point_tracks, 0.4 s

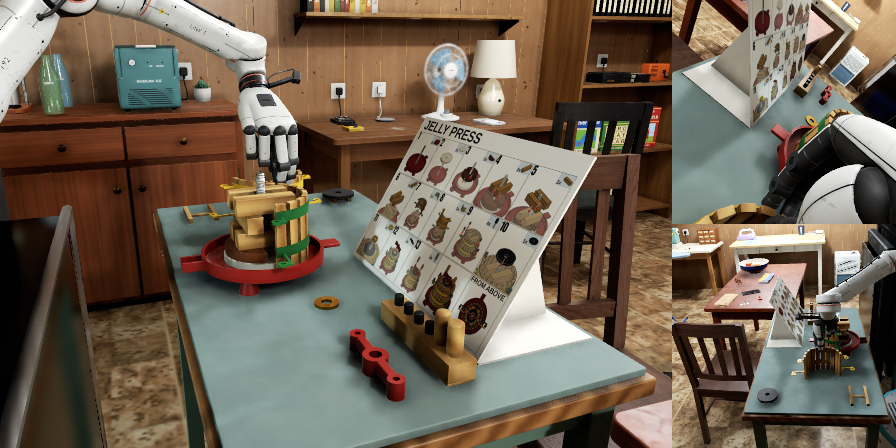R -121 -96 1193, 0 95 31, 43 28 -86, 1, tips 22 54 176, 35 76 178, 10 77 177, -14 57 86, -30 57 78. Base. Camera 414, 0 -95 -31
0: (276.7, 121.6, 1.156)
1: (276.8, 177.1, 1.202)
2: (280.1, 179.2, 1.185)
3: (0.022, 0.054, 0.176)
4: (0.035, 0.076, 0.178)
5: (0.010, 0.077, 0.177)
6: (-0.014, 0.057, 0.086)
7: (-0.030, 0.057, 0.078)
base: (0.000, 0.000, 0.000)

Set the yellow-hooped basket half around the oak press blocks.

0: (276.8, 113.3, 1.151)
1: (276.8, 169.3, 1.197)
2: (280.1, 171.3, 1.180)
3: (0.026, 0.090, 0.160)
4: (0.030, 0.058, 0.170)
5: (0.008, 0.061, 0.168)
6: (-0.015, 0.058, 0.081)
7: (-0.030, 0.058, 0.074)
